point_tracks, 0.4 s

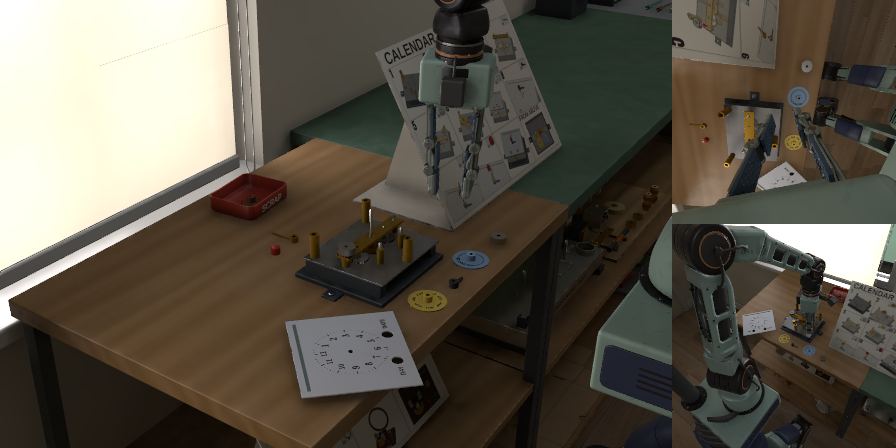R 163 -63 1291, 0 89 46, 97 12 -23, 34. Base. Camera 671, 0 -89 -46
0: (454.9, 99.3, 1.235)
1: (430.7, 176.9, 1.297)
2: (468.3, 181.1, 1.285)
base: (0.000, 0.000, 0.000)

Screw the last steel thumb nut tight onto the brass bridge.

0: (494.1, 95.6, 1.265)
1: (473.1, 177.6, 1.310)
2: (501.6, 169.3, 1.335)
